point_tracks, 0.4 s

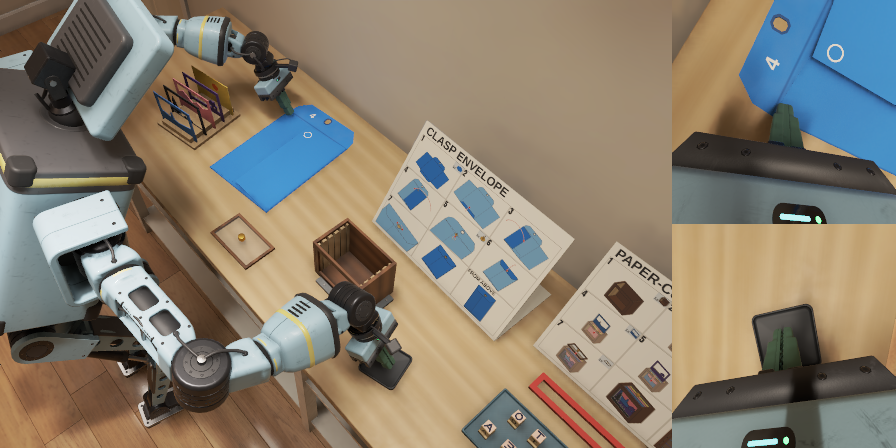R 110 292 1280, 39 67 63, -56 72 -42, 2. L -138 -331 1752, 39 70 60, -48 71 -51, 0. Base. Camera 1234, -1 -59 -81
0: (366.8, 328.6, 1.205)
1: (389.4, 356.2, 1.285)
2: (384.0, 364.5, 1.276)
10: (269.0, 74.4, 1.679)
11: (285.9, 111.4, 1.747)
12: (289.5, 107.2, 1.757)
base: (0.000, 0.000, 0.000)

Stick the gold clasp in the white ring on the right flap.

0: (368.9, 310.8, 1.157)
1: (390.1, 342.9, 1.236)
2: (385.7, 350.8, 1.226)
10: (269.2, 77.1, 1.687)
11: (285.5, 113.9, 1.755)
12: (289.1, 109.7, 1.765)
